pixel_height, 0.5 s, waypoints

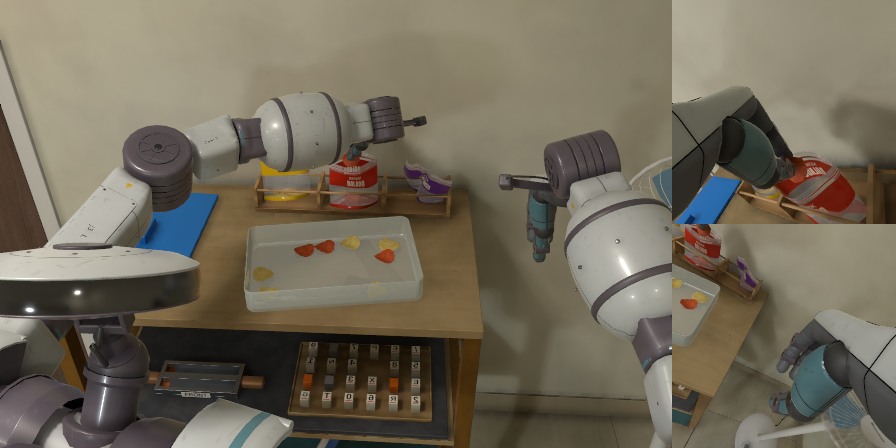R 319 719 945, 0 100 0, 18 0 98, 31, tips 22 32 153, 30 84 155, 6 83 154. L -1 782 1404, -17 93 34, 42 38 -83, 0, tips 21 -44 154, 25 -63 155, 9 -55 82. Camera 947, -2 58 82, 100 4 0

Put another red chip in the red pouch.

R538241228500500500501t500500500i500500500m500500500 L348148165500500500518t500513499i497479501m500500508
